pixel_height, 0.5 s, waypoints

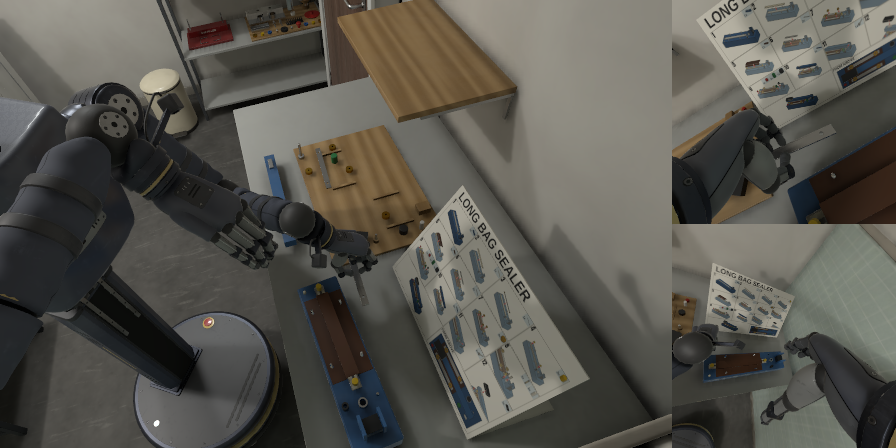R -192 493 348, 0 100 0, 95 0 -30, 96, tips 15 -12 123, 21 106 124, 4 106 125, -13 107 122, -28 104 102. L -18 838 475, 4 98 -18, -96 -1 -27, 4, tips 17 -32 107, 18 -59 109, 6 -45 63, -10 -43 56, -22 -42 50. Camera 931, -6 80 60, 100 8 0

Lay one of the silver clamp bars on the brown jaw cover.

R234238439 L350314103499494499496t500494497i501508496m500500500r500500500l500500500
